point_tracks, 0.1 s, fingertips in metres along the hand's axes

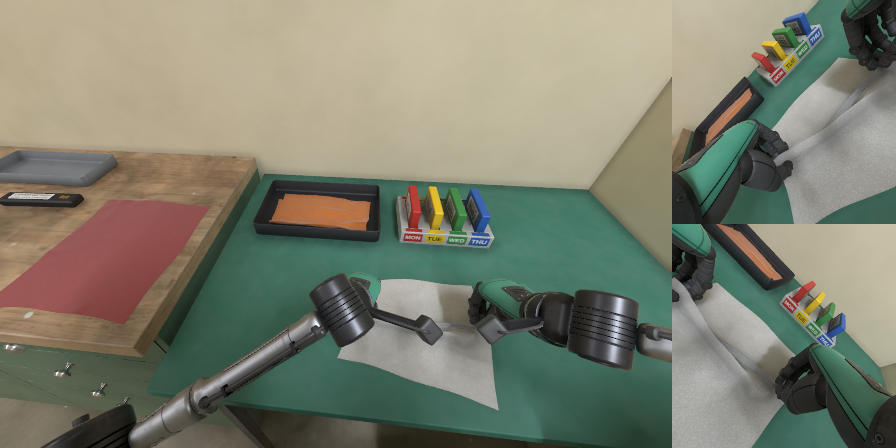R 260 180 498, 2 73 68, -7 -68 73, 0, tips 16 44 122, 20 56 125, 4 54 124, -12 51 122, -28 52 109. L 52 175 518, 0 73 68, -30 65 -70, 1, tips 16 -43 121, 21 -58 124, 4 -60 124, -13 -57 122, -28 -58 110. Base. Head 6 38. Camera 1351, -1 -74 -67
0: (505.8, 284.5, 0.416)
1: (481.3, 328.1, 0.491)
2: (476.3, 317.6, 0.505)
3 thumb: (0.016, 0.044, 0.122)
4 index: (0.020, 0.056, 0.125)
5 middle: (0.004, 0.054, 0.124)
6 ring: (-0.012, 0.051, 0.122)
7 little: (-0.028, 0.052, 0.109)
10: (367.8, 278.1, 0.436)
11: (361.3, 321.3, 0.510)
12: (363.8, 311.4, 0.525)
13 thumb: (0.016, -0.043, 0.121)
14 index: (0.021, -0.058, 0.124)
15 middle: (0.004, -0.060, 0.124)
16 ring: (-0.013, -0.057, 0.122)
17 little: (-0.028, -0.058, 0.110)
base: (0.000, 0.000, 0.000)
head: (0.099, 0.661)

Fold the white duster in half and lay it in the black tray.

0: (505.9, 284.5, 0.416)
1: (481.3, 328.1, 0.491)
2: (476.4, 317.6, 0.505)
3 thumb: (0.016, 0.054, 0.118)
4 index: (0.020, 0.047, 0.122)
5 middle: (0.004, 0.052, 0.124)
10: (368.2, 273.6, 0.432)
11: (361.6, 317.6, 0.506)
12: (364.0, 308.2, 0.520)
13 thumb: (0.017, -0.051, 0.118)
14 index: (0.021, -0.052, 0.122)
15 middle: (0.004, -0.059, 0.123)
16 ring: (-0.013, -0.056, 0.122)
head: (0.098, 0.658)
